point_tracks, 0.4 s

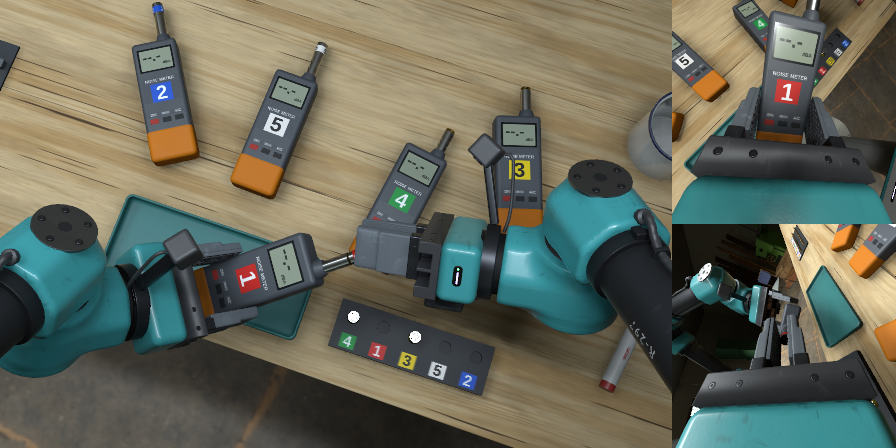R 33 19 751, -96 -15 22, 25 -28 93, 12. L -105 61 796, 78 -9 62, 27 94 -20, 55. Camera 920, 0 -21 -98
0: (499.3, 263.0, 0.724)
1: (366.5, 248.1, 0.736)
2: (373.8, 237.6, 0.765)
10: (115.2, 302.9, 0.722)
11: (238.9, 320.7, 0.789)
12: (220.7, 248.7, 0.803)

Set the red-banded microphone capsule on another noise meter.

0: (494.1, 266.7, 0.698)
1: (365.7, 240.0, 0.742)
2: (377.1, 246.3, 0.766)
10: (116.1, 302.9, 0.721)
11: (238.3, 315.7, 0.789)
12: (222.4, 253.4, 0.802)
